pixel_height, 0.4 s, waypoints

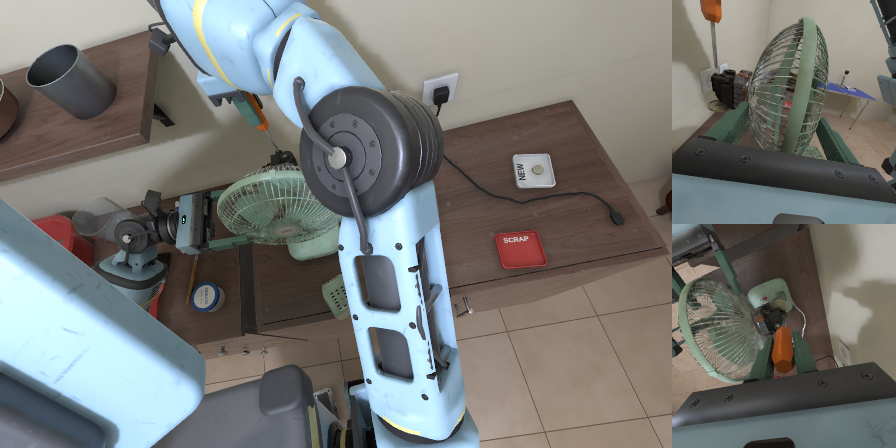R -210 376 382, 1 100 1, -4 -1 100, 25. L -277 505 247, 99 7 13, 13 0 -99, 93. Base. Camera 786, -16 91 39, 98 18 0

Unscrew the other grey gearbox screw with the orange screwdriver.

R253112407500500500475 L242214281500500500499
